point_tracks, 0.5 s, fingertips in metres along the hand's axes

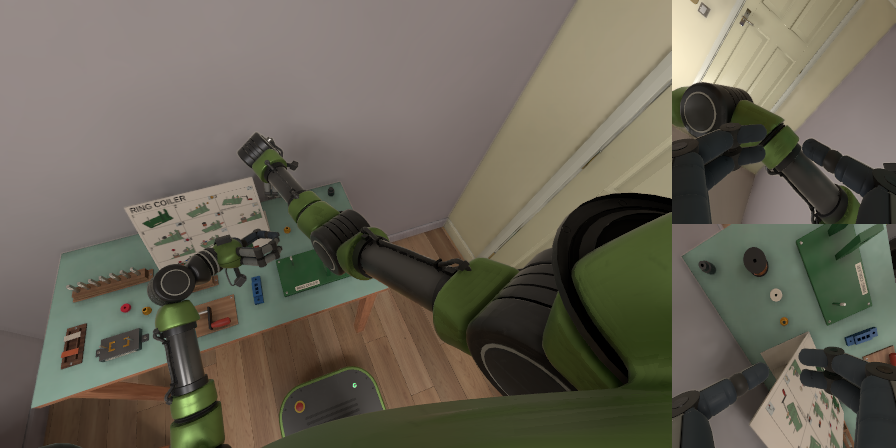R -196 -120 950, 0 54 84, -3 84 -54, 28, tips 0 -23 129, 12 22 131, -12 22 131. L -130 35 661, 95 -27 17, -27 -37 89, 34, tips 0 26 129, 12 -25 130, -12 -25 130. Base. Camera 1008, 0 -54 -84
0: (269.0, 160.9, 0.849)
1: (277.1, 181.6, 0.963)
2: (275.0, 192.7, 0.936)
3 thumb: (0.000, -0.023, 0.129)
4 index: (0.012, 0.022, 0.131)
5 middle: (-0.012, 0.022, 0.131)
10: (226.3, 252.9, 0.640)
11: (277.8, 233.3, 0.685)
12: (279.9, 243.1, 0.637)
13 thumb: (0.000, 0.026, 0.129)
14 index: (0.012, -0.025, 0.130)
15 middle: (-0.012, -0.025, 0.130)
base: (0.000, 0.000, 0.000)

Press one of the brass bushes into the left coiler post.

0: (270.4, 166.4, 0.867)
1: (278.2, 186.0, 0.981)
2: (276.2, 197.1, 0.955)
4 index: (0.012, 0.022, 0.130)
5 middle: (-0.012, 0.022, 0.130)
10: (229.6, 257.4, 0.659)
11: (279.4, 238.1, 0.704)
12: (281.6, 248.1, 0.656)
13 thumb: (0.000, 0.027, 0.129)
